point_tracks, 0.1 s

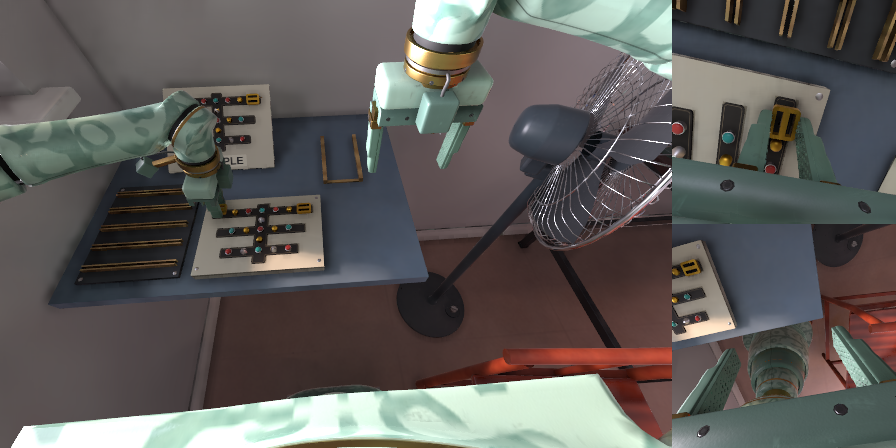R 100 -89 375, 0 56 83, 100 -6 4, 90. L -255 -38 585, -12 55 83, -7 -83 55, 24. Base. Camera 505, 0 -55 -83
0: (433.5, 69.9, 0.275)
1: (368.2, 161.0, 0.373)
2: (446.3, 156.6, 0.377)
10: (201.1, 165.1, 0.486)
11: (218.6, 197.4, 0.597)
12: (215.2, 213.8, 0.572)
base: (0.000, 0.000, 0.000)

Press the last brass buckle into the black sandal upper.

0: (433.5, 70.0, 0.275)
1: (368.2, 161.1, 0.373)
2: (446.3, 156.7, 0.377)
10: (201.6, 168.3, 0.492)
11: (218.5, 201.9, 0.599)
12: (215.9, 213.8, 0.582)
